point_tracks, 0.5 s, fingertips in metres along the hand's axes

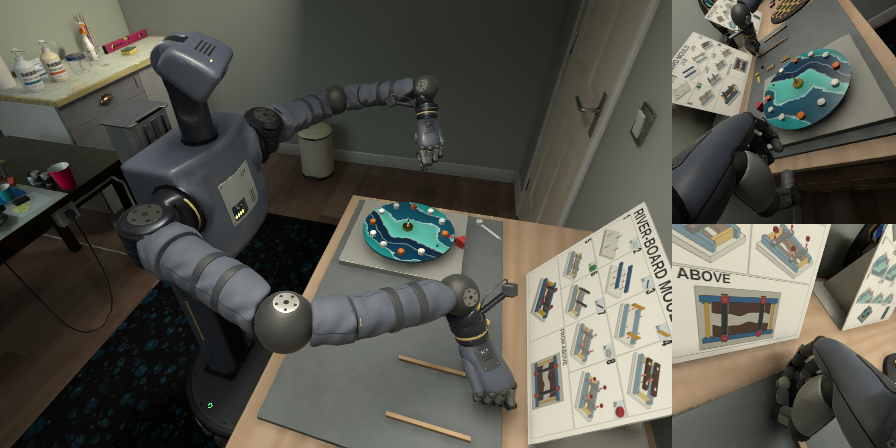R 299 325 737, 15 74 66, 37 58 -73, 3, tips 18 33 106, 18 60 107, 7 44 65, -10 41 57, -21 41 53. L 257 -173 1146, 5 77 64, -3 -64 77, 14, tips 18 -27 106, 17 -67 107, 7 -43 74, -10 -40 66, -21 -39 60. Base. Camera 742, -5 -77 -64
0: (498.1, 360.1, 0.658)
1: (485.7, 385.8, 0.746)
2: (493.7, 396.7, 0.729)
3 thumb: (0.018, 0.033, 0.106)
4 index: (0.018, 0.060, 0.107)
5 middle: (0.007, 0.044, 0.065)
6 ring: (-0.010, 0.041, 0.057)
7 little: (-0.021, 0.041, 0.053)
10: (424.6, 128.2, 1.069)
11: (419.6, 162.4, 1.159)
12: (421.8, 168.2, 1.133)
13 thumb: (0.018, -0.027, 0.106)
14 index: (0.017, -0.067, 0.107)
15 middle: (0.007, -0.043, 0.074)
16 ring: (-0.010, -0.040, 0.066)
17 little: (-0.021, -0.039, 0.060)
base: (0.000, 0.000, 0.000)

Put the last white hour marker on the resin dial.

0: (499.4, 350.6, 0.650)
1: (486.8, 378.0, 0.738)
2: (494.3, 387.9, 0.722)
3 thumb: (0.017, 0.034, 0.106)
4 index: (0.019, 0.056, 0.107)
5 middle: (0.007, 0.045, 0.064)
6 ring: (-0.010, 0.042, 0.058)
7 little: (-0.021, 0.041, 0.052)
10: (424.7, 128.3, 1.069)
11: (419.7, 162.5, 1.159)
12: (421.9, 168.3, 1.133)
13 thumb: (0.017, -0.026, 0.106)
